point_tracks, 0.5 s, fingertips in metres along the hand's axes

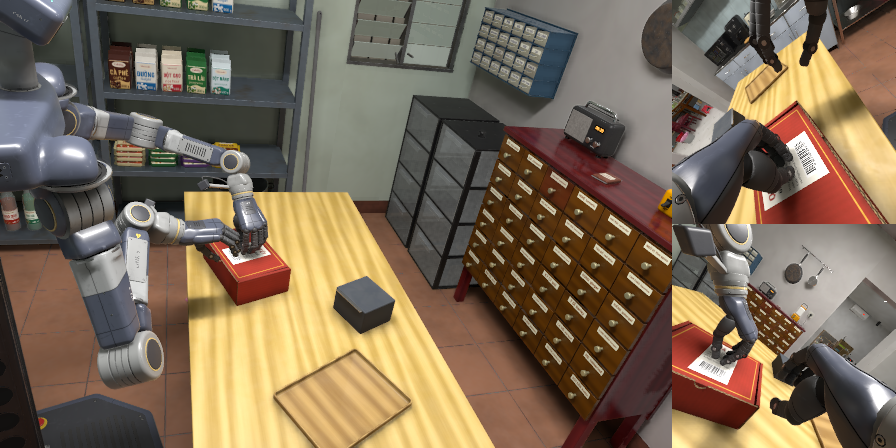R -276 70 1242, 32 68 66, 85 -52 13, 29, tips 15 25 125, 21 69 125, 4 69 125, -12 70 122, -28 71 109. L -256 67 1405, -14 85 51, -55 -50 67, 5, tips 15 -37 124, 21 -57 126, 4 -57 125, -12 -57 121, -27 -60 109. Base. Camera 1727, 15 -85 -51
0: (198.5, 217.8, 1.163)
1: (214.1, 256.5, 1.239)
2: (231.4, 246.1, 1.245)
3 thumb: (0.015, 0.025, 0.125)
4 index: (0.021, 0.069, 0.125)
5 middle: (0.004, 0.069, 0.125)
6 ring: (-0.012, 0.070, 0.122)
7 little: (-0.028, 0.071, 0.109)
10: (245.3, 210.0, 1.344)
11: (241.1, 244.6, 1.414)
12: (244.9, 249.5, 1.397)
13 thumb: (0.015, -0.037, 0.124)
14 index: (0.021, -0.057, 0.126)
15 middle: (0.004, -0.057, 0.125)
16 ring: (-0.012, -0.057, 0.121)
17 little: (-0.027, -0.060, 0.109)
base: (0.000, 0.000, 0.000)

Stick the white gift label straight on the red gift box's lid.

0: (198.7, 217.7, 1.164)
1: (214.2, 256.4, 1.240)
2: (231.5, 246.0, 1.246)
7 little: (-0.028, 0.072, 0.109)
10: (234.7, 211.0, 1.326)
11: (230.8, 246.0, 1.396)
12: (234.5, 251.0, 1.379)
